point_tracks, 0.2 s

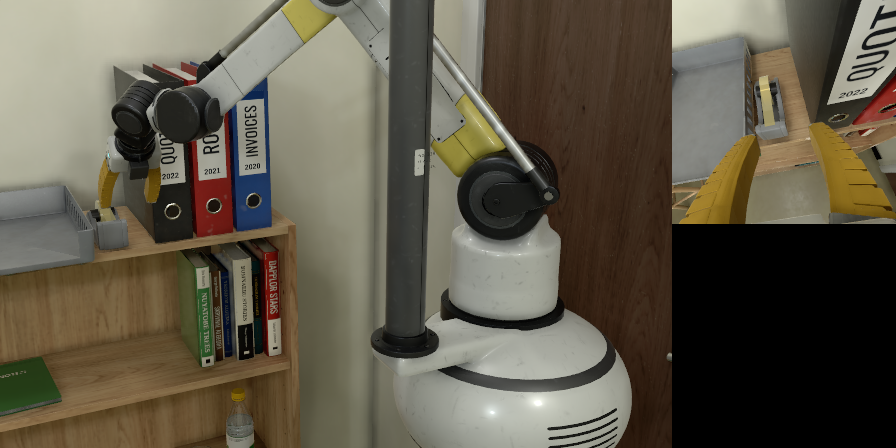R -394 -47 1610, -27 55 79, 91 -13 40, 66. Camera 880, -1 -95 -31
0: (131.9, 159.3, 1.516)
1: (103.5, 200.5, 1.593)
2: (149.2, 195.3, 1.628)

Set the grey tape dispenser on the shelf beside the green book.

0: (120.3, 162.0, 1.537)
1: (92.4, 203.2, 1.613)
2: (137.4, 197.5, 1.648)
